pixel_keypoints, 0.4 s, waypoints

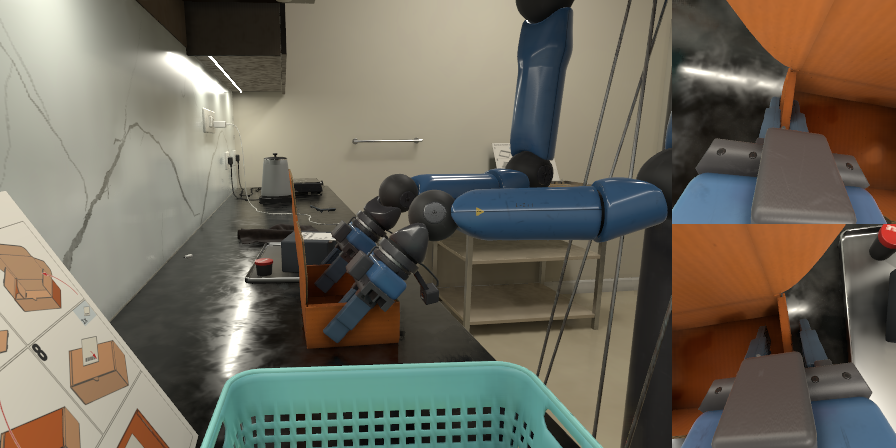R -27 108 891, -66 75 6, -13 -20 97, 44. L -2 155 681, -66 75 5, -12 -17 98, 14. Base. Camera 1167, -1 -98 -18

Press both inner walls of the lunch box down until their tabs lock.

R525515499486591500483575500 L550584505497668502500680509 B500500500
